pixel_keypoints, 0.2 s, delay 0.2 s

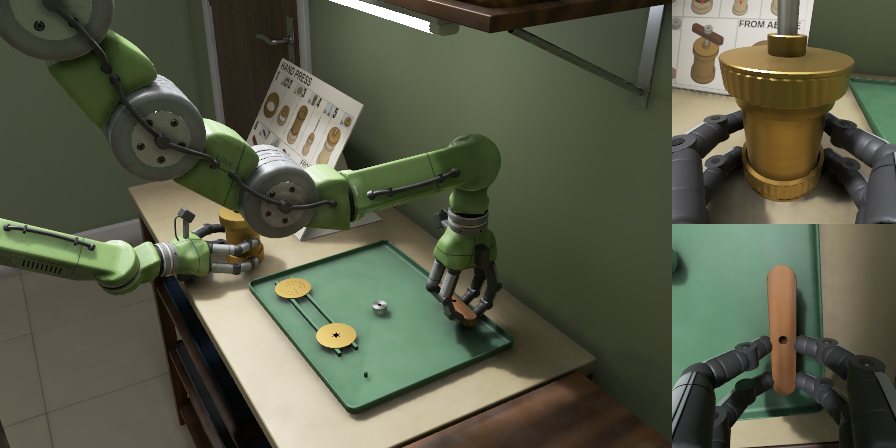R 204 134 1095, 3 88 47, 92 -21 33, 16, tips 18 -16 146, 18 16 146, -18 16 145, -18 -16 145. L -182 40 1317, 77 -14 63, 63 34 -69, 58, tips 18 36 146, 18 -37 146, -18 -43 146, -18 42 146. Base. Camera 683, -3 -88 -47

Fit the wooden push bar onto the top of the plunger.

R574464533570564531577556532t500516493i500478490m500478490r500522490 L350544500415538504397520496t500483497i500526493m500528494r500472495 B500500500
